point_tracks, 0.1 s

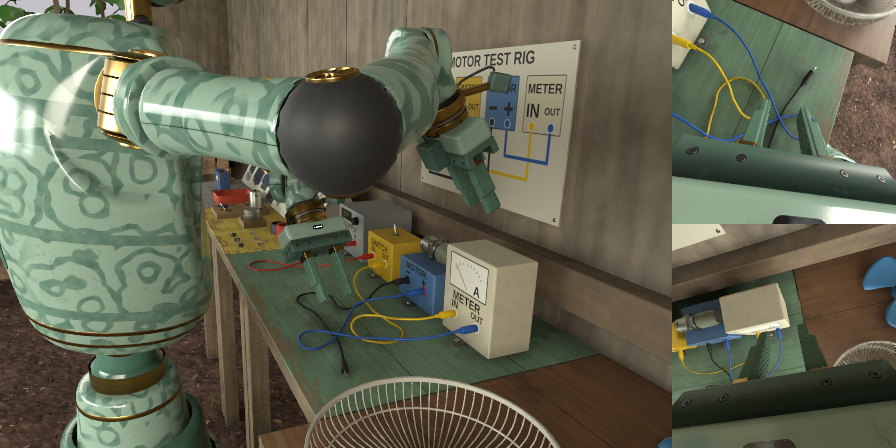R 198 -34 710, 48 78 40, 35 24 -90, 34. L -2 110 839, 35 89 -31, -86 16 -49, 34. Base. Camera 406, 0 -97 -26
0: (444.7, 123.1, 0.662)
1: (467.9, 194.3, 0.735)
2: (491.8, 202.3, 0.686)
10: (309.2, 225.0, 0.876)
11: (319.1, 294.6, 0.826)
12: (347.8, 287.0, 0.852)
base: (0.000, 0.000, 0.000)

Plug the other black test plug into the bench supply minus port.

0: (444.5, 123.1, 0.662)
1: (467.7, 194.3, 0.735)
2: (491.6, 202.3, 0.686)
10: (315.3, 230.4, 0.839)
11: (316.3, 304.9, 0.791)
12: (348.8, 299.0, 0.811)
